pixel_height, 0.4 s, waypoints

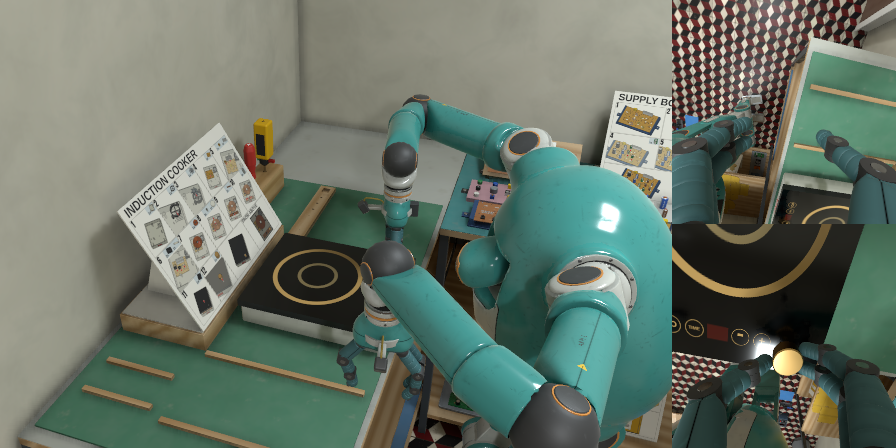R 134 857 1179, 0 100 0, 6 0 100, 26, tips 0 -20 142, 12 24 146, -12 22 146. L 74 775 718, 0 100 3, -99 0 17, 70, tips 0 44 146, 12 -43 147, -12 -43 147. Base. Camera 976, 0 55 83, 100 -1 0

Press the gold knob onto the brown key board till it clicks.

R393254113500500500499t500498503i500497501m500496500 L379382201500500500499t500500500i500499500m500501500
